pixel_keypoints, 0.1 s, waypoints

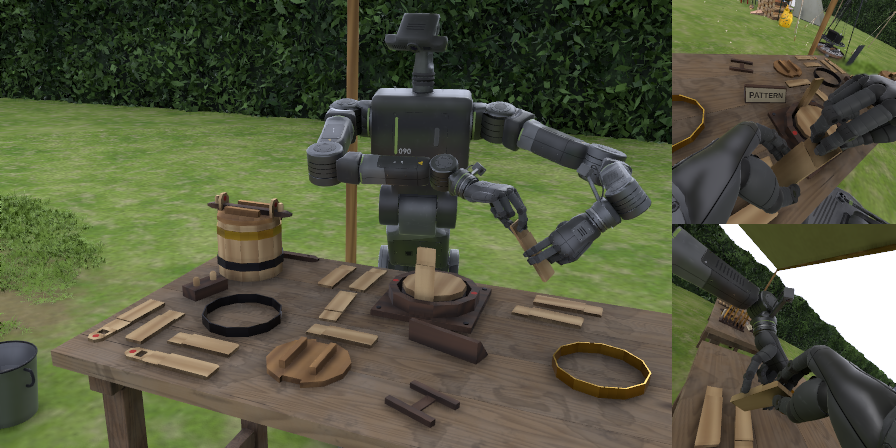R 414 6 1445, 45 89 -11, 50 -36 -79, 5, tips 15 37 125, 24 56 126, 6 57 125, -10 40 66, -21 39 59. L 454 61 1439, -46 42 78, 66 -43 62, 39, tips 14 -19 124, 23 -73 125, 7 -74 126, -10 -43 57, -22 -41 51. Base. Camera 638, 0 -95 -31

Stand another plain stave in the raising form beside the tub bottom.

R654434500676504498682501502t501514496i499493498m500496498r500500498l501500497 L737506500703531497694545503t500498500i500501500m500501500r500500500l500500500 B501500500
